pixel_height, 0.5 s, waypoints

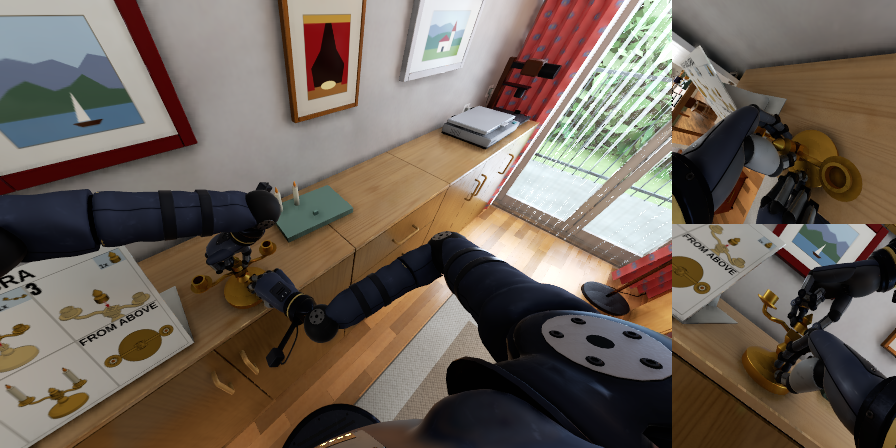R -195 551 291, -53 76 39, -61 -65 45, 1, tips 15 40 124, 23 56 125, 7 56 125, -10 40 66, -21 39 60. L -239 473 325, 0 100 1, 100 0 2, 19, tips 16 -29 124, 23 -63 125, 6 -64 124, -10 -40 62, -21 -40 56. Base. Camera 590, 1 71 71, 100 -2 0

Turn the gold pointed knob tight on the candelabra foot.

R258292030499500499520t500479503i500499500m500500500l500500500 L235263117500622500485t500486496i499505499m500505498r500499495l500499496 B500500500
